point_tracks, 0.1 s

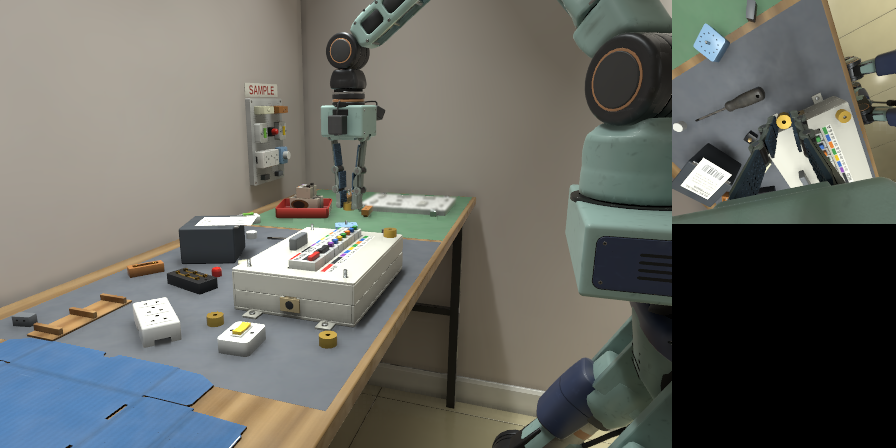R 27 -53 1016, 1 97 23, 84 11 -53, 23. Base. Camera 1093, -2 -97 -23
0: (347.7, 136.6, 0.988)
1: (339.2, 195.7, 1.027)
2: (357.4, 197.6, 1.004)
base: (0.000, 0.000, 0.000)

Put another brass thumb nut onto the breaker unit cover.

0: (337.6, 137.1, 0.980)
1: (330.4, 197.5, 1.009)
2: (346.5, 197.6, 1.005)
